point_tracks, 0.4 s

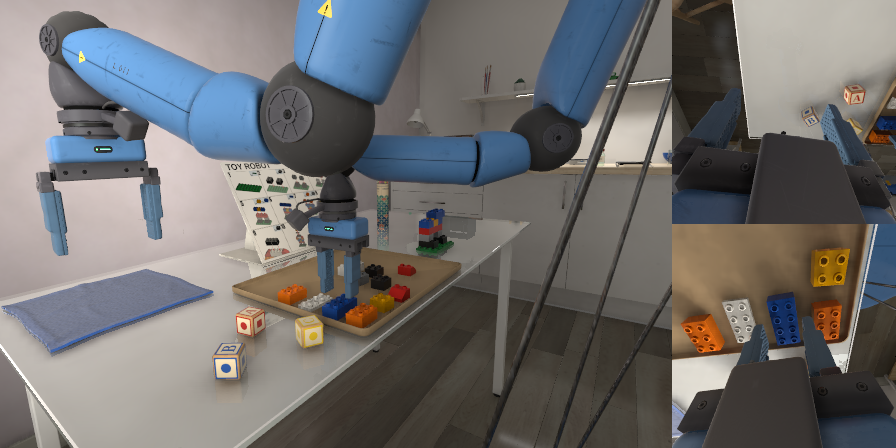R 6 109 636, 2 98 18, 82 8 -56, 41. L -287 16 464, 3 98 19, 71 -15 69, 94. Base. Camera 276, -3 -98 -19
0: (336.6, 217.9, 0.614)
1: (324.1, 282.6, 0.653)
2: (353.2, 289.0, 0.618)
10: (95.7, 138.5, 0.441)
11: (156.6, 228.1, 0.503)
12: (54.1, 243.6, 0.425)
base: (0.000, 0.000, 0.000)

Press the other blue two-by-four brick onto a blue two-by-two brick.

0: (337.4, 233.8, 0.617)
1: (325.0, 297.2, 0.656)
2: (353.9, 304.4, 0.621)
10: (95.7, 138.5, 0.442)
11: (156.7, 228.1, 0.503)
12: (54.2, 243.6, 0.425)
